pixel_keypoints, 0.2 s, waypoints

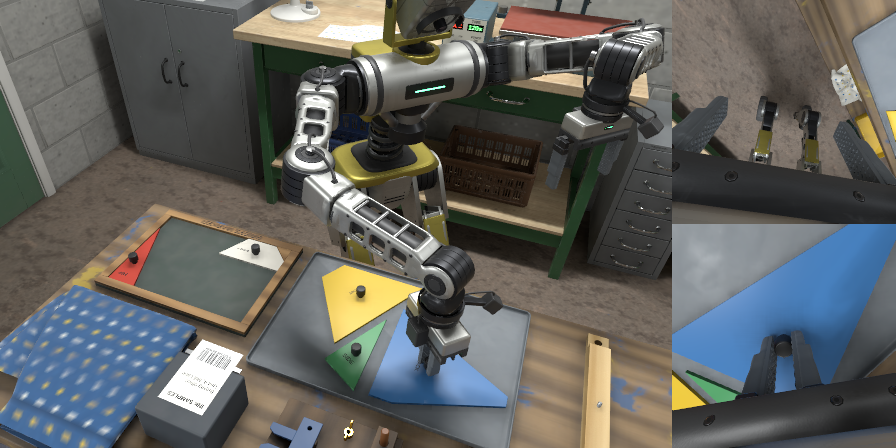R 155 230 891, -1 77 63, 38 59 -71, 17. L 437 -90 963, -1 77 63, -92 24 -31, 110. Base. Camera 1627, 1 -77 -63

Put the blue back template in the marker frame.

R601625493587689490596708497 L762334500 B500500500
